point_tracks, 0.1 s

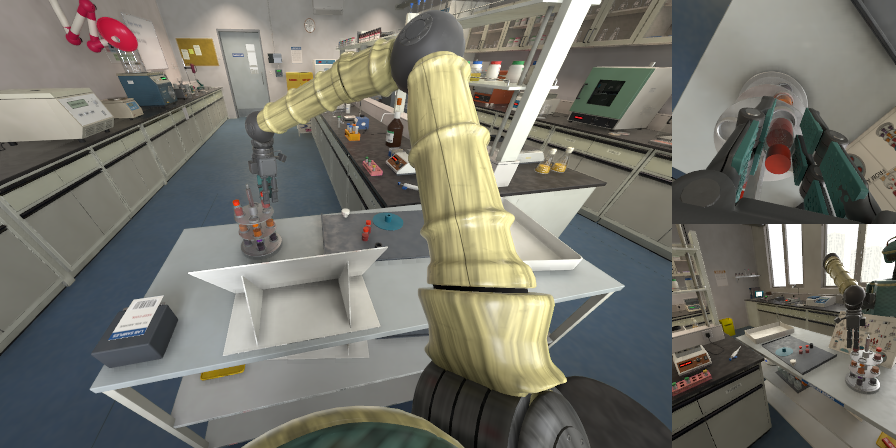R -240 -100 804, -6 83 55, 54 49 -68, 28. Base. Head -37 36. Camera 607, 0 -81 -59
0: (264.3, 162.3, 0.737)
1: (265.9, 192.4, 0.820)
2: (270.5, 197.9, 0.787)
base: (0.000, 0.000, 0.000)
head: (-0.646, 0.627)

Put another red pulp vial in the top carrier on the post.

0: (264.5, 163.4, 0.739)
1: (266.8, 194.2, 0.816)
2: (269.9, 197.9, 0.794)
